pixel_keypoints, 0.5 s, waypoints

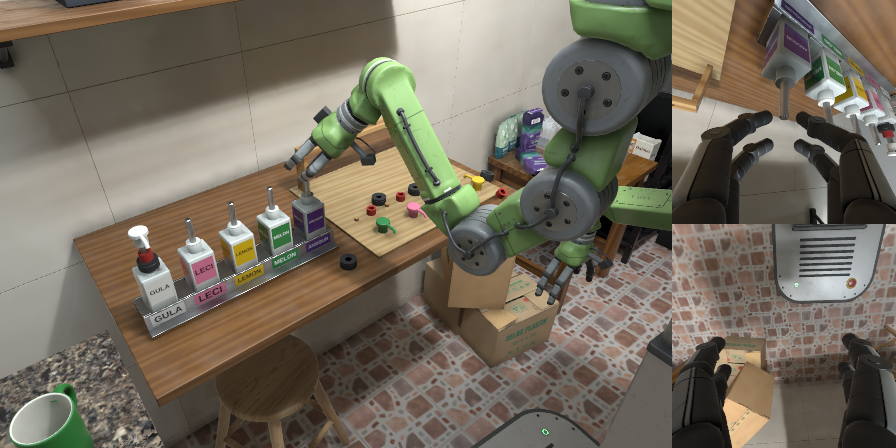R 582 154 1251, 4 81 58, -85 33 -41, 126, tips 18 -74 147, 18 74 147, -18 74 147, -18 -74 147. L -70 -116 982, -62 46 64, -35 56 -75, 25, tips 18 20 147, 18 -21 147, -18 -20 147, -18 20 146. Base. Camera 1584, -3 -81 -58

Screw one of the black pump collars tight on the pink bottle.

R737533500744573501707605501 L491348447453424445463403454t500505500i500496500m500495500r500505500 B500500500
